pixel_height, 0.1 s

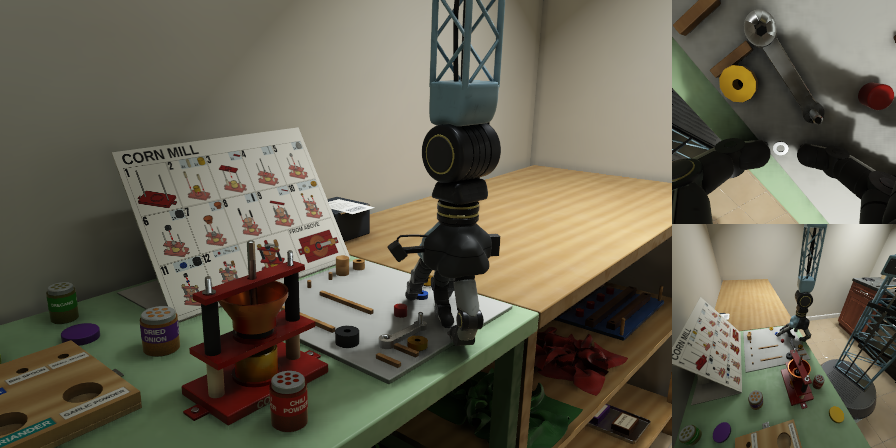R 173 420 848, 0 100 0, -14 0 99, 26, tips 0 -26 157, 30 125 156, 0 23 159, -30 124 157. Camera 431, 0 28 96, 100 1 0

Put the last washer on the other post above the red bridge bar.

R451332008500500500492t500503501i500500500m500496501r500500500
